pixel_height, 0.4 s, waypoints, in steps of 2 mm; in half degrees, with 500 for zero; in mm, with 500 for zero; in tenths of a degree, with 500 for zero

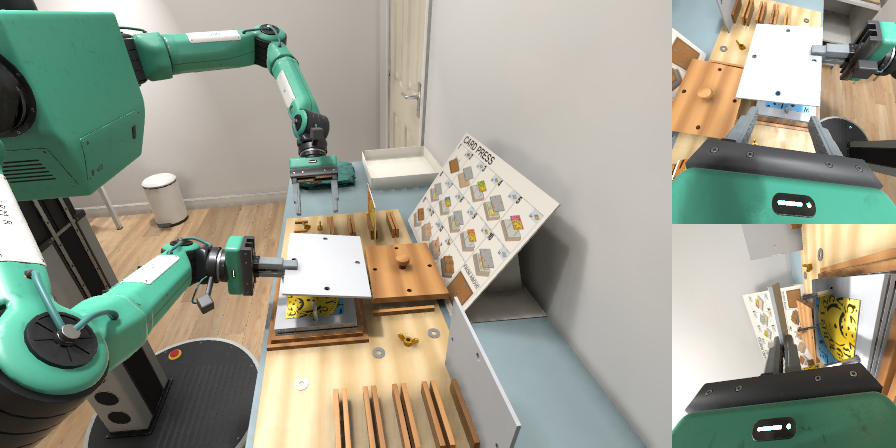R -116 418 544, 99 16 5, -16 99 0, 4. L -71 382 715, 3 72 -69, -100 0 -5, 75. Base. Camera 1360, -4 51 86, 100 7 0

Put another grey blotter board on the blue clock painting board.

R279278455500500484496 L316207489
